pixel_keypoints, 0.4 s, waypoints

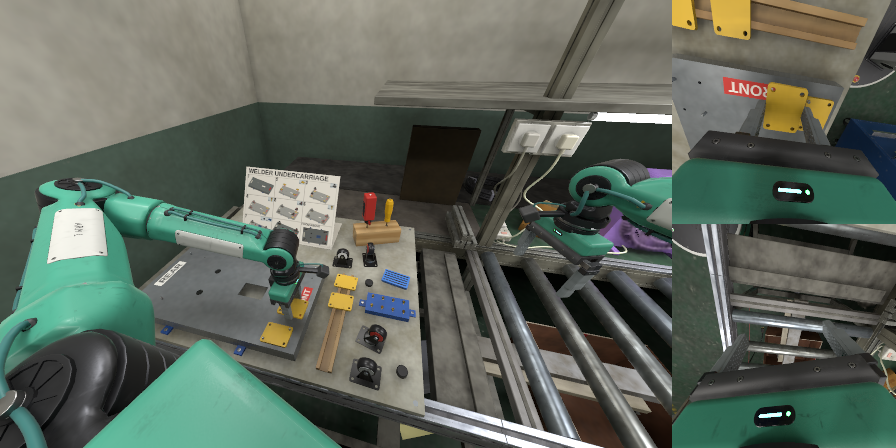R 452 100 496, 1 81 59, -8 -59 80, 110. L -118 223 617, 1 80 59, -25 58 -78, 53. Base. Camera 641, 0 -81 -59

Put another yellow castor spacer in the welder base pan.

R735501499728603500680536500 L387558491394618499407590486 B500500500
